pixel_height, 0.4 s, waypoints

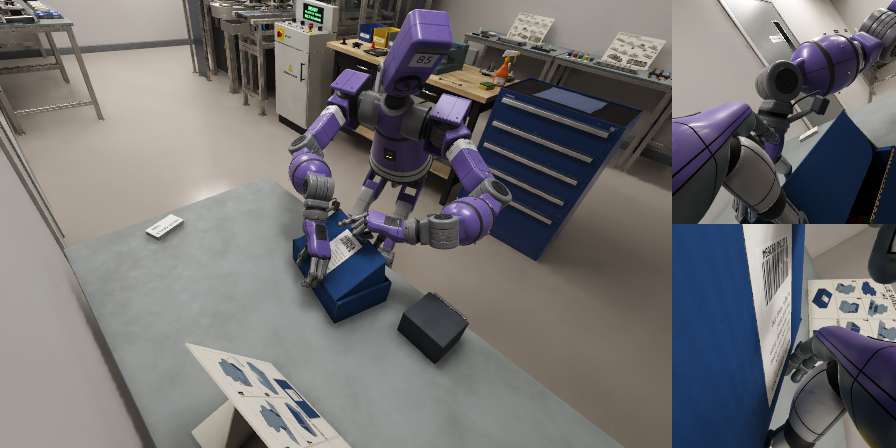R -14 668 604, -38 90 -21, 46 -1 -89, 67, tips 15 6 124, 21 88 125, 4 88 125, -13 88 122. L 111 584 657, -55 82 16, 79 57 -22, 72, tips 16 12 123, 15 -106 124, 6 -43 75, -10 -40 66. Base. Camera 739, 6 63 77, 100 -10 0

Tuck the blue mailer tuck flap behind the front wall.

R306271071499499499501t500500500i501500500m500500500r500500500 L355242133496511487495t496495501i500500499m501500499r500500500 B500500500
